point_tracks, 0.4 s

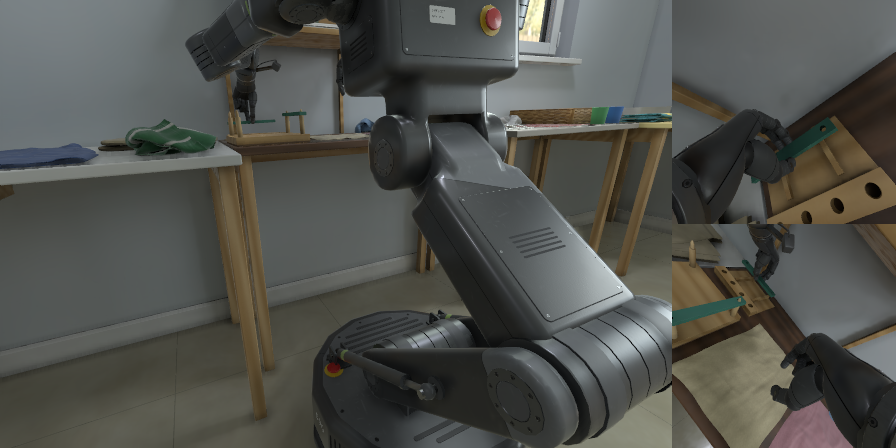R 40 -440 1043, 3 95 32, -72 -20 66, 18, tips 15 24 124, 15 70 126, 7 44 74, -10 41 66, -21 39 59. L -310 -384 1165, 3 95 32, 41 28 -86, 17, tips 15 -30 124, 24 -62 125, 6 -62 125, -10 -42 56, -22 -41 51. Base. Camera 848, -3 -95 -32
0: (346.7, 48.7, 1.005)
1: (351.6, 89.1, 1.031)
2: (343.0, 90.0, 1.056)
3: (0.015, 0.024, 0.124)
4: (0.015, 0.070, 0.126)
5: (0.007, 0.044, 0.074)
6: (-0.010, 0.041, 0.066)
7: (-0.021, 0.039, 0.059)
10: (246.9, 83.3, 1.126)
11: (251.6, 118.8, 1.149)
12: (249.8, 118.8, 1.181)
13: (0.015, -0.030, 0.124)
14: (0.024, -0.062, 0.125)
15: (0.006, -0.062, 0.125)
16: (-0.010, -0.042, 0.056)
17: (-0.022, -0.041, 0.051)
base: (0.000, 0.000, 0.000)

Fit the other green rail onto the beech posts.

0: (346.6, 48.7, 1.005)
1: (351.5, 89.2, 1.031)
2: (343.1, 90.0, 1.056)
4: (0.016, 0.070, 0.125)
5: (0.007, 0.043, 0.074)
10: (247.7, 75.8, 1.080)
11: (252.3, 113.0, 1.109)
12: (251.1, 113.1, 1.128)
13: (0.017, -0.050, 0.118)
14: (0.023, -0.054, 0.122)
15: (0.006, -0.052, 0.121)
16: (-0.010, -0.044, 0.055)
17: (-0.021, -0.041, 0.051)
